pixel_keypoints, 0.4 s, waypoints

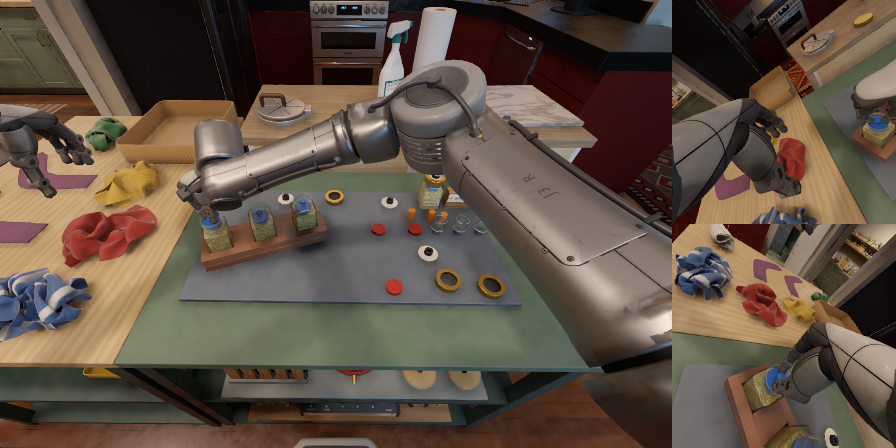R -295 -19 645, -1 69 72, -84 -39 37, 3, tips 16 36 134, 17 63 135, 7 47 74, -11 44 66. L -478 -91 495, -1 70 72, 10 72 -69, 78, tips 11 -4 134, 25 -97 136, 7 -98 135, -11 -98 131. Base. Head 0 46. Camera 600, 0 -69 -72

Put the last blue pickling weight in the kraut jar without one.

R354425503375490505370486501t499503499i500497499m499500501r500500500 L177321500216446504246401496t500499500i500500500m500500500r500500500 B500500500
